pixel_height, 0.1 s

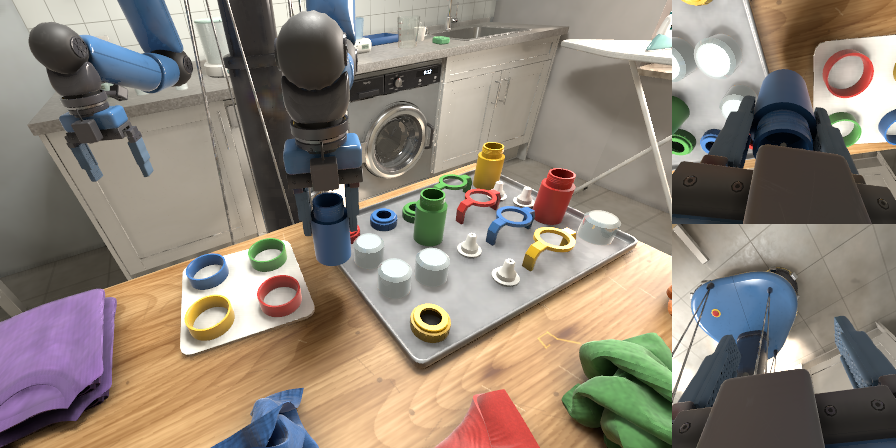R -458 277 610, 0 100 0, -100 0 -7, 94. L -29 280 394, 1 100 0, -100 1 -7, 55. Base. Camera 423, -4 58 81, 100 7 0

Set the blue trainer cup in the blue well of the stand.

R120170146 L294220141500500501491 B500500500
